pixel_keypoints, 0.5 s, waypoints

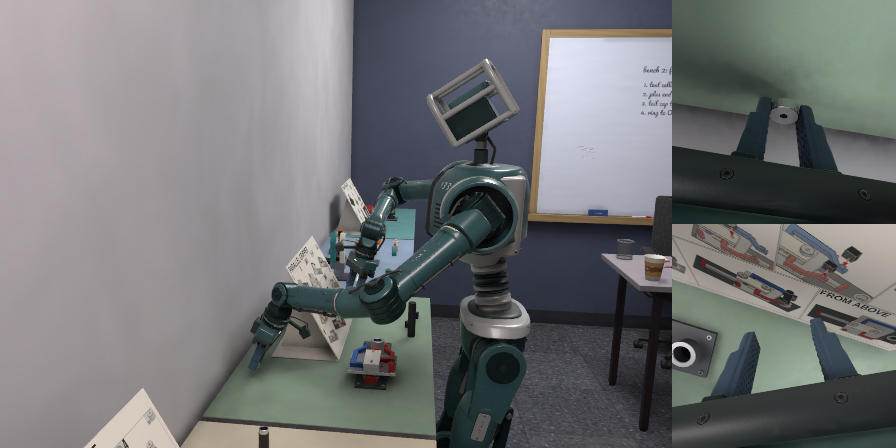R 50 216 1917, -29 95 15, -39 -26 88, 49. L -209 360 1604, -41 87 26, -20 19 -96, 25. Base. Camera 703, 1 -98 -19

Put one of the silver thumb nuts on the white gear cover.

R526548500 L473634472457688497463685479 B500500500
